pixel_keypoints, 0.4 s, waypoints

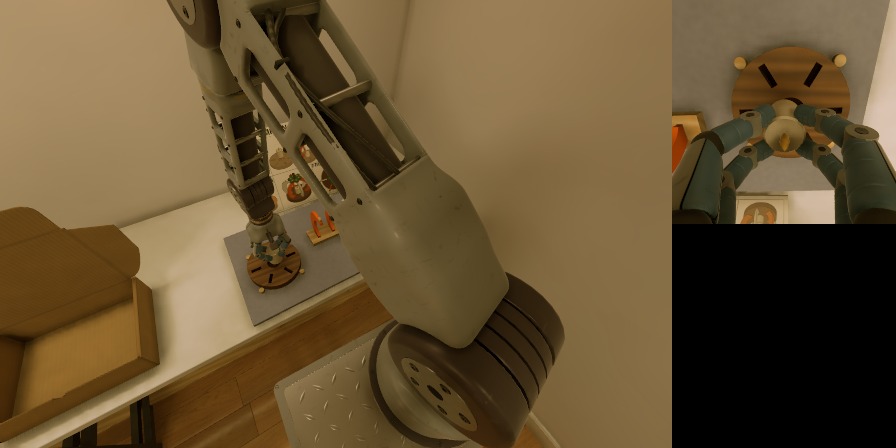R -185 77 764, 0 63 78, -88 38 -30, 16, tips 19 -15 146, 18 17 146, -18 18 146, -18 -17 146. Base. Head -27 51. Camera 746, 0 -63 -78

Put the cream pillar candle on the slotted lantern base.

R426502510438538506432542512t499513495i500481492m500480492r500518493 B500500500
